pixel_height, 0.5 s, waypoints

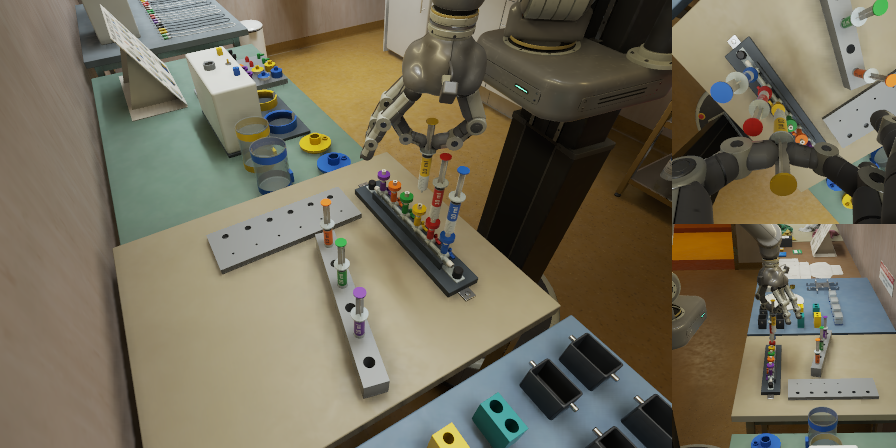R 136 358 539, -4 100 2, -98 -4 19, 4, tips 0 -17 157, 30 94 177, 0 11 159, -30 94 176. Base. Camera 599, -3 70 71, 100 4 0

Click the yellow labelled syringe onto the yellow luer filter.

R425157205501500500496t500507497i500501500m500487493r500500500 B500500500
